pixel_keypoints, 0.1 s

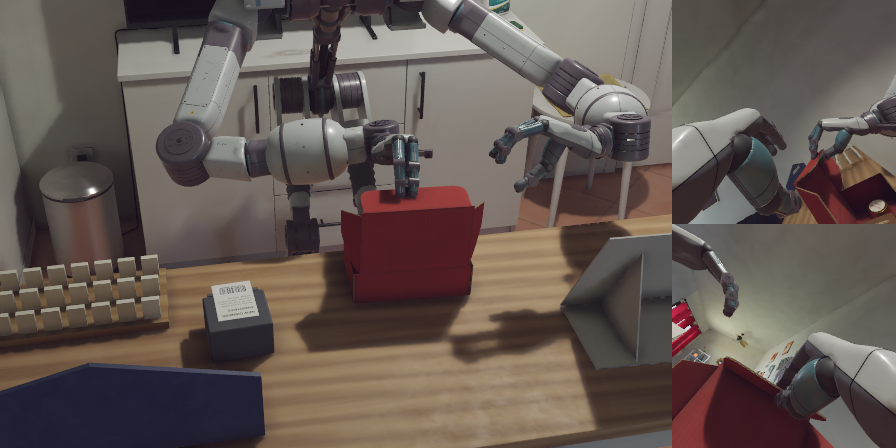R 141 -65 1744, 6 82 -57, 4 -57 -82, 0, tips 22 46 153, 30 63 154, 5 64 154. L 342 -109 1739, -76 64 6, 55 60 58, 74, tips 21 -10 153, 30 -105 155, 5 -105 155. Base. Camera 1902, 0 -84 -54

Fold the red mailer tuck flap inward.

R565355485569439500571433498t504535484i498478489m502488494 L721357500685440501661391499t500500500i500501500m500500500 B500500500
